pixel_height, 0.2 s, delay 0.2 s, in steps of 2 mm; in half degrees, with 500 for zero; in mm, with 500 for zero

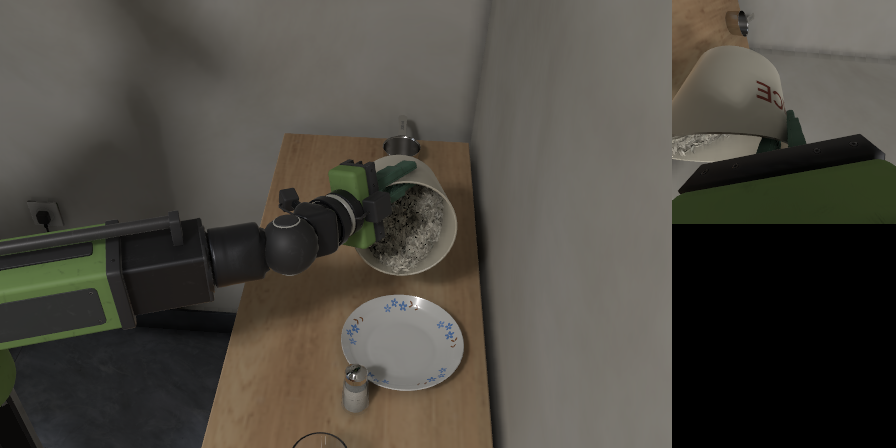R 104 639 838, 63 15 76, -16 -94 32, 12. Camera 1719, 0 66 75, 100 0 0

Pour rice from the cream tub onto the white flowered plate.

R405174539501500500489
